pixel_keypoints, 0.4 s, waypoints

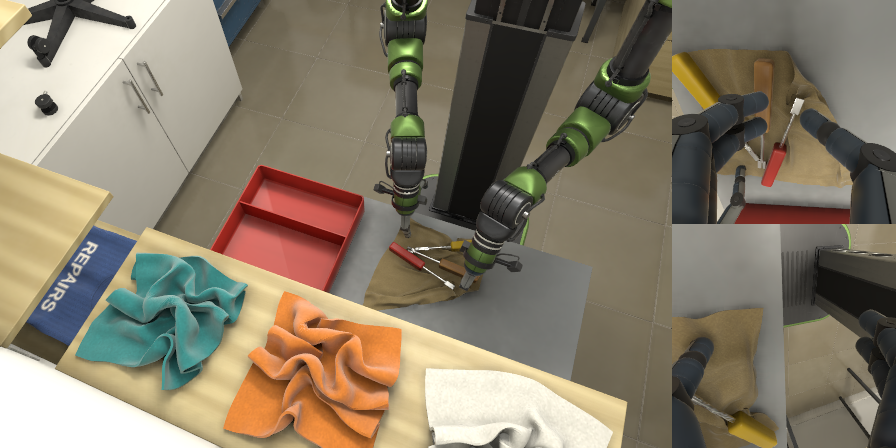R 202 -40 1313, 28 21 94, 27 -95 13, 118, tips 0 -68 146, 12 67 147, -12 67 147. L 306 110 1160, 4 41 91, -46 82 -35, 25, tips 0 22 145, 12 -21 147, -12 -21 147. Base. Camera 1183, -8 -48 -88

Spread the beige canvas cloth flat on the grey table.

R570460502570517503583437502t500498500i500500500m500500500 L636555495621600491630572495t500500500i500500500m500499500 B500500500
